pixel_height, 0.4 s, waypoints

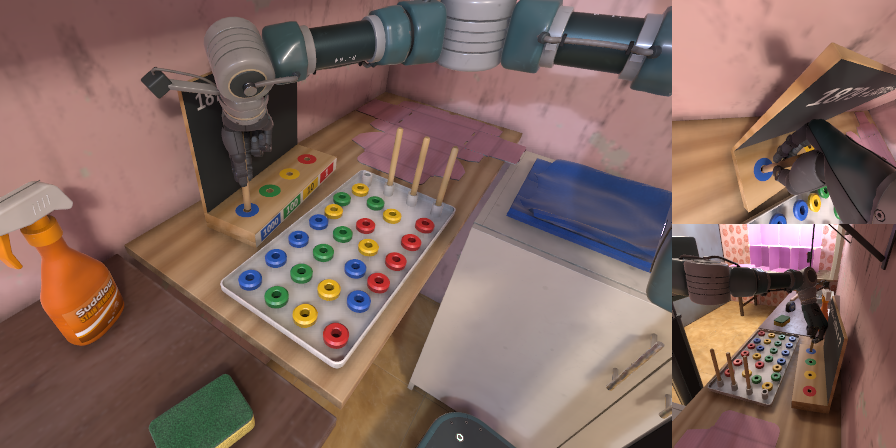R -136 354 526, 3 99 -15, -21 15 96, 3, tips 16 36 124, 23 52 125, 6 56 125, -10 43 56, -22 41 51. Camera 457, 4 65 76, 100 -6 0

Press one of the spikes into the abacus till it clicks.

R242179093500500500497t500507498i500499499m500495498r500500500l501499501
